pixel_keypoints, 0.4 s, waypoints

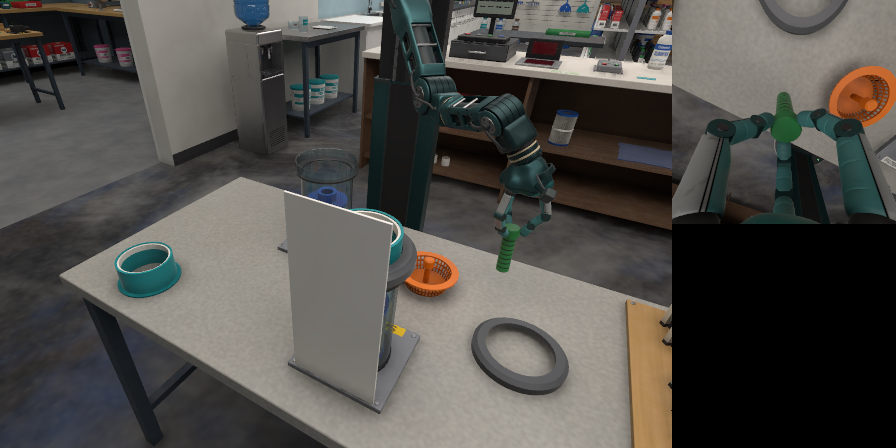R 383 7 853, 0 86 51, -87 -25 42, 32, tips 0 -22 152, 23 13 152, -22 13 152. Base. Camera 620, 1 -84 -54

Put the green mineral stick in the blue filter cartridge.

R686420497683501499664494493t500513494i484490492m515491493 B500500500
